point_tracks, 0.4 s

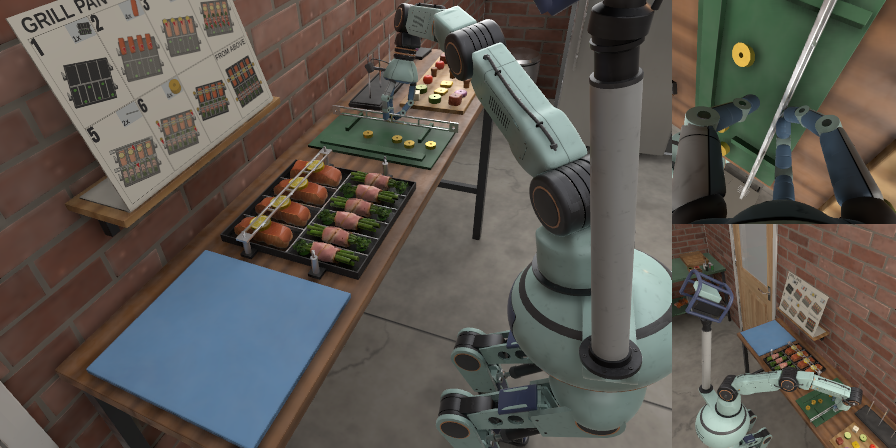R 164 -312 1416, -15 93 35, 59 -20 78, 22, tips 0 -40 147, 7 4 147, -8 4 147. Base. Camera 692, -10 -78 -62
0: (400.8, 69.5, 1.374)
1: (389.0, 113.4, 1.399)
2: (396.3, 112.9, 1.432)
3: (0.000, -0.040, 0.147)
4: (0.007, 0.004, 0.147)
5: (-0.008, 0.004, 0.147)
base: (0.000, 0.000, 0.000)

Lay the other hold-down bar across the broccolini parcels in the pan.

0: (399.9, 69.9, 1.368)
1: (388.1, 114.0, 1.394)
2: (395.4, 113.5, 1.426)
4: (0.006, 0.005, 0.147)
5: (-0.007, 0.004, 0.147)
